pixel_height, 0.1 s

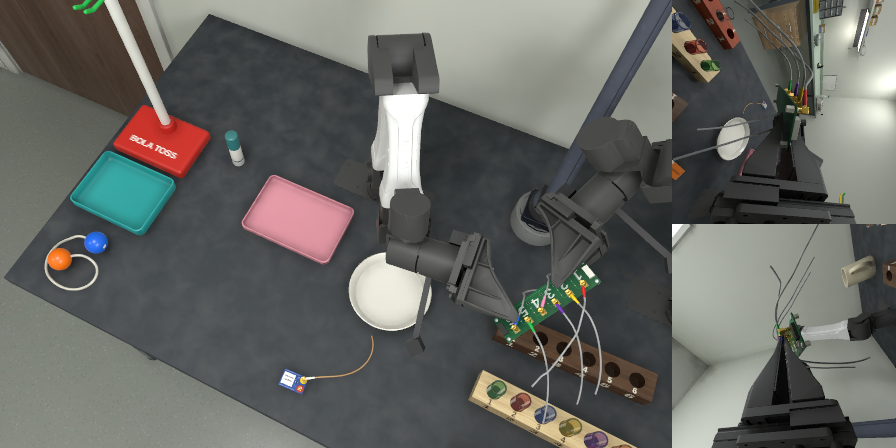R 236 800 243, 89 -19 -41, 28 95 16, 3. L 305 774 286, -70 36 -62, -46 -89 1, 4. Camera 1048, -1 90 44, 100 1 0

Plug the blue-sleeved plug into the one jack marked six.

R508315247500500500497 L559280274501500501496
